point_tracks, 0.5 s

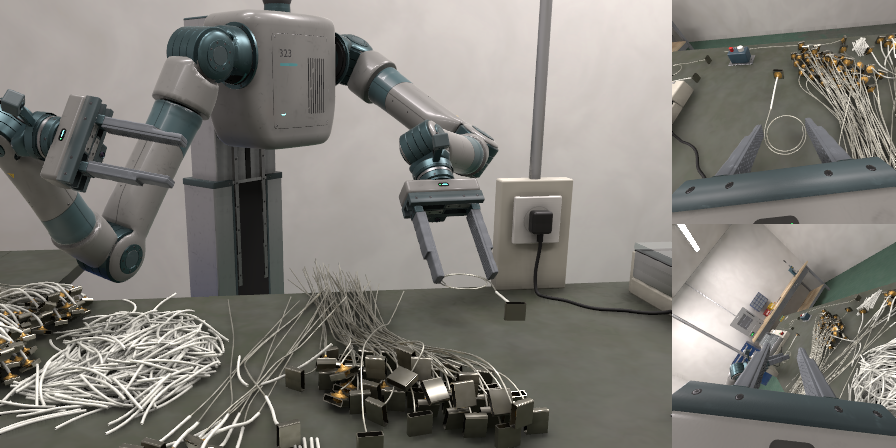R -230 -88 859, 97 19 -17, -23 94 -24, 50. L 199 74 962, 17 83 -53, -97 5 -23, 78. Camera 362, -1 -98 -22
0: (90.4, 144.3, 0.879)
1: (176.1, 136.1, 0.867)
2: (161.2, 182.8, 0.850)
10: (443.1, 207.5, 1.027)
11: (433.8, 272.8, 0.951)
12: (492.2, 268.6, 0.974)

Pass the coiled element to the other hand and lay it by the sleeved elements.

0: (100.8, 109.0, 0.881)
1: (190.8, 114.3, 0.896)
2: (172.3, 152.8, 0.863)
10: (436.0, 164.3, 1.028)
11: (401.5, 223.1, 0.972)
12: (461.4, 227.8, 0.959)
